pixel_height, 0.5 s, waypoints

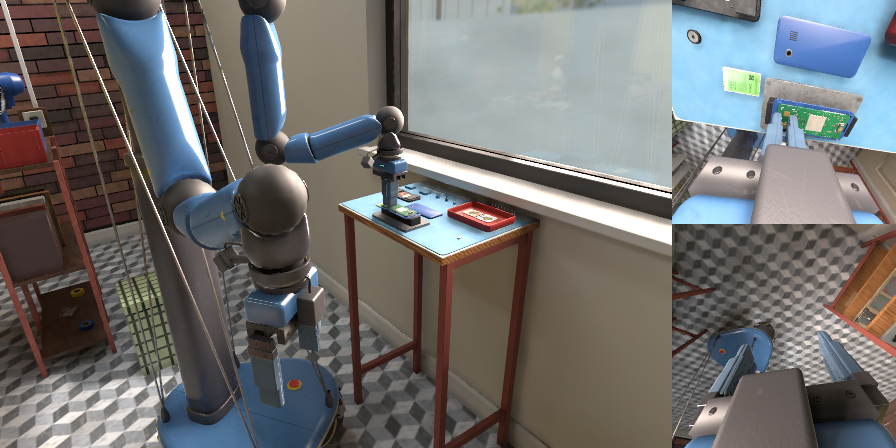R -78 384 452, 0 100 0, -38 0 -93, 94. L 126 447 1191, 0 100 0, 52 0 -85, 10. Base. Camera 495, -2 39 92, 100 6 0

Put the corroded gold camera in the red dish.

R291365111 L390196060500500500494 B500500500
